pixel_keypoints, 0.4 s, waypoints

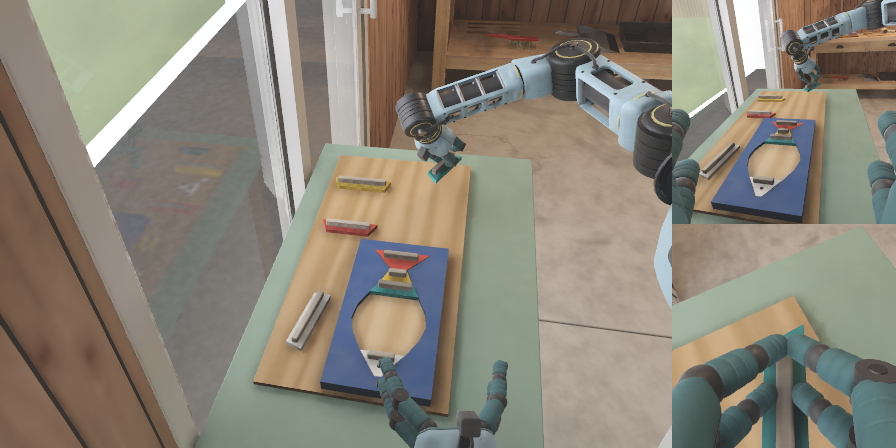R 254 -161 1334, 44 24 87, 78 38 -50, 0, tips 19 -4 131, 19 9 131, -19 12 132, -19 -12 131. L 124 183 681, 1 -60 80, 100 2 1, 112, tips 19 66 131, 19 -66 131, -19 -66 131, -19 66 131. Base. Camera 866, -5 -76 -65

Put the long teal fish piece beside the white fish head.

R596404412592426427602427432t500502499i500496498m500493498r500507498 L620867500660732500548729500 B500500500
